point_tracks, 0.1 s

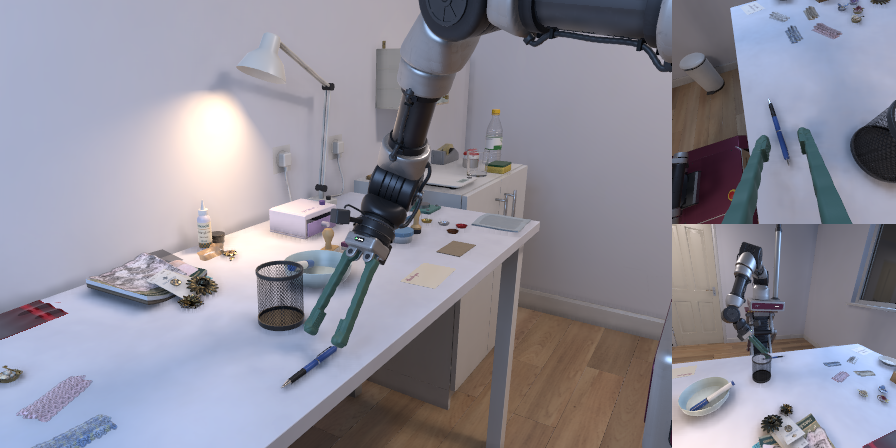R -14 163 853, -43 88 -22, -73 -20 65, 42. Camera 444, 0 -96 -29
0: (358.8, 259.8, 0.879)
1: (340.8, 335.9, 0.833)
2: (311.5, 322.8, 0.873)

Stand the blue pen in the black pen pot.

0: (358.3, 265.7, 0.881)
1: (340.6, 342.1, 0.836)
2: (311.3, 328.7, 0.876)
